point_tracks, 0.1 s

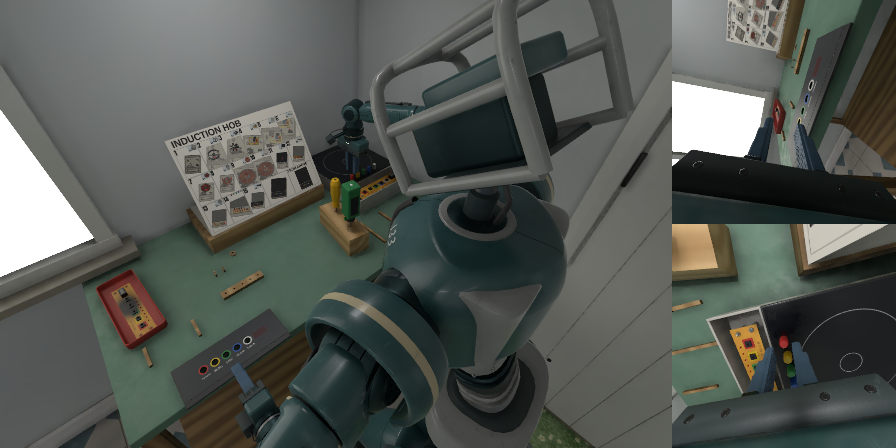R 58 -201 1169, 2 75 67, -63 -51 58, 24. L -197 314 680, -63 -39 67, 12 80 58, 30. Base. Camera 1488, -3 -74 -67
0: (351.8, 135.7, 1.089)
1: (355.3, 169.2, 1.156)
2: (347.2, 164.2, 1.182)
10: (268.1, 420.5, 0.599)
11: (243.3, 380.6, 0.694)
12: (236.3, 367.7, 0.665)
base: (0.000, 0.000, 0.000)

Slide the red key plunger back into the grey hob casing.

0: (351.8, 137.9, 1.095)
1: (355.3, 171.2, 1.162)
2: (347.2, 166.1, 1.187)
10: (268.1, 420.3, 0.599)
11: (243.3, 380.4, 0.694)
12: (236.4, 367.6, 0.666)
